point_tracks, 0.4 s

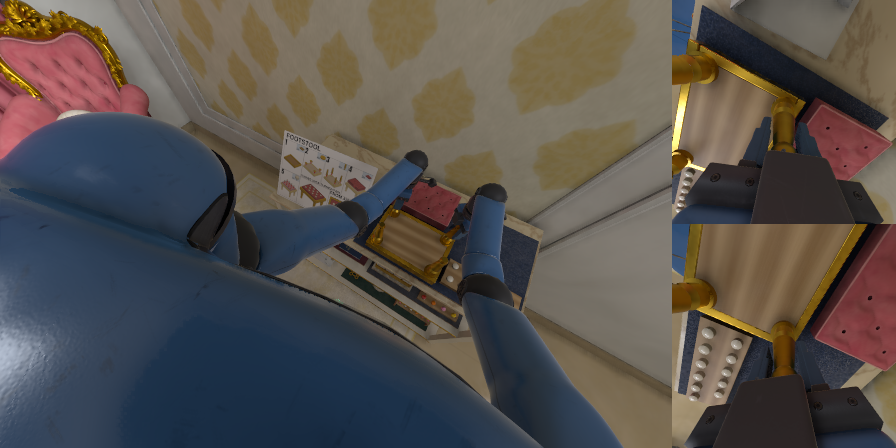R 448 28 843, 0 49 87, -5 -87 49, 36. L 253 -89 908, 0 48 88, 28 -84 46, 36. Base. Camera 881, 0 -48 -87
0: (470.8, 213.7, 0.738)
1: (456.3, 237.1, 0.829)
2: (451.7, 223.8, 0.857)
10: (405.5, 182.1, 0.803)
11: (398.4, 195.7, 0.921)
12: (396.3, 206.7, 0.895)
base: (0.000, 0.000, 0.000)

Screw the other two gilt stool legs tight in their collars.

0: (470.7, 213.8, 0.738)
1: (453.9, 232.8, 0.838)
2: (453.8, 228.2, 0.848)
10: (405.5, 182.1, 0.803)
11: (398.5, 199.5, 0.912)
12: (396.3, 203.0, 0.904)
